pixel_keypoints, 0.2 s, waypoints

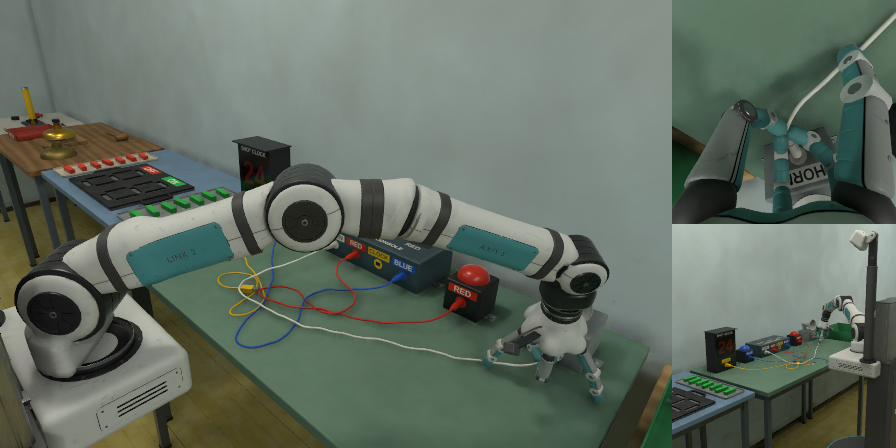R 375 257 809, 9 78 62, 44 -58 68, 2, tips 0 -8 132, 90 -29 145, 8 7 133, -8 4 133, -90 -29 145. Base. Camera 582, 2 -91 -41

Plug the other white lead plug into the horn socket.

R716650490702710504704699498t500505496i499500500m494495495r507497495l500500500 B500500500
